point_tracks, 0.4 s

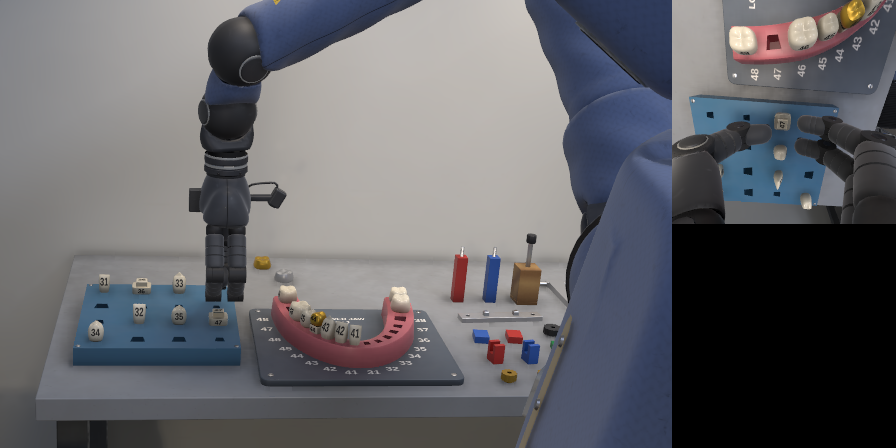R -163 98 1493, -6 95 30, 16 31 -94, 28, tips 0 -26 159, 15 24 160, -15 24 160. Base. Camera 1420, 7 -95 -30
0: (223.6, 211.1, 1.457)
1: (220.2, 285.3, 1.515)
2: (222.0, 297.5, 1.470)
3: (0.000, -0.026, 0.159)
4: (0.015, 0.024, 0.160)
5: (-0.015, 0.024, 0.160)
base: (0.000, 0.000, 0.000)

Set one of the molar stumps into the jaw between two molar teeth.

0: (220.4, 219.0, 1.461)
1: (216.5, 291.9, 1.521)
2: (217.5, 304.9, 1.476)
